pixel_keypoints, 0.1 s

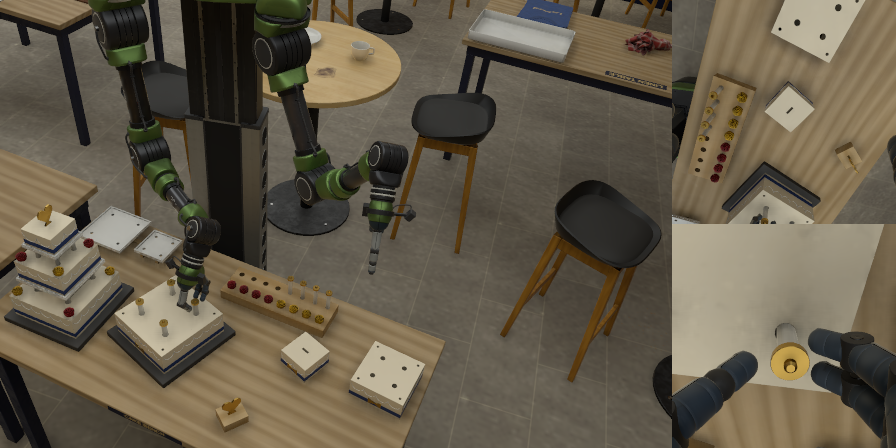R -407 222 1851, -7 73 69, 45 -59 67, 32, tips 0 -25 145, 12 23 147, -12 24 146. L 96 58 1611, -8 75 66, -13 65 -75, 126, tips 0 75 145, 12 -74 147, -12 -74 147. Base. Camera 2293, 7 -75 -66

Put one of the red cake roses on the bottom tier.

R355570498352622496364601499t500497500i500504500m500503500 L543479500535564500539505500 B500500500
